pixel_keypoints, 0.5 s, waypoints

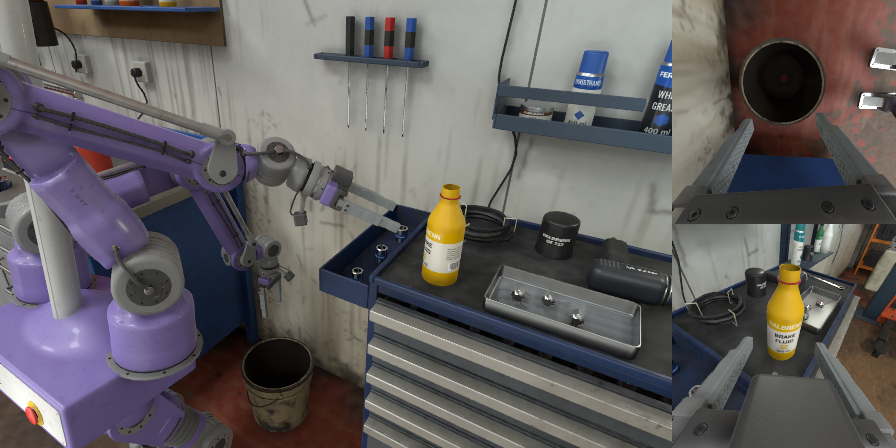R 104 -17 817, 90 39 17, -4 46 -89, 80. L -219 282 1482, 0 89 46, -39 43 -81, 80. Camera 1451, 1 -89 -46

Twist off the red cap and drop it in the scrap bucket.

done
